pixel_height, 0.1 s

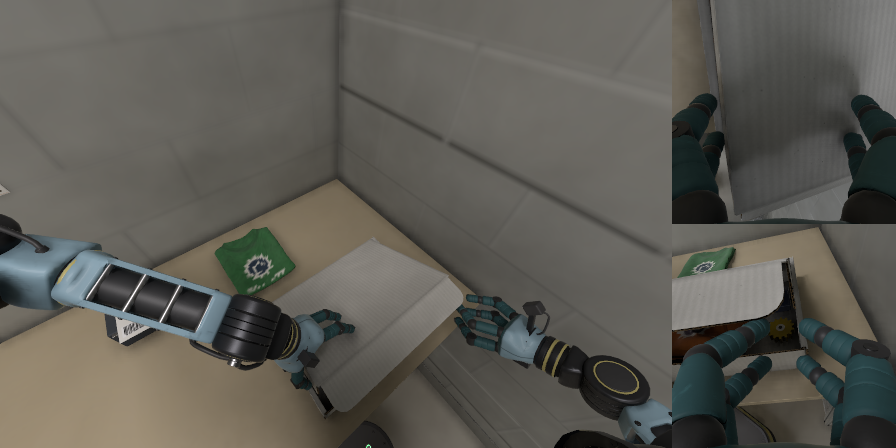R 277 540 227, -57 42 70, 81 15 57, 22, tips 19 -19 132, 19 20 131, -19 19 131, -19 -19 131. L -27 535 150, 38 92 14, 64 -37 68, 108, tips 19 62 131, 19 -62 131, -19 -62 131, -19 64 131. Base. Head -3 49. Camera 678, 0 75 66, 100 0 0

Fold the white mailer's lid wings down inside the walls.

R473315151492497499496t500503499i500496499m500497499r500503499 L321348143500500500499i500500500m500503501r500497501 B500500500
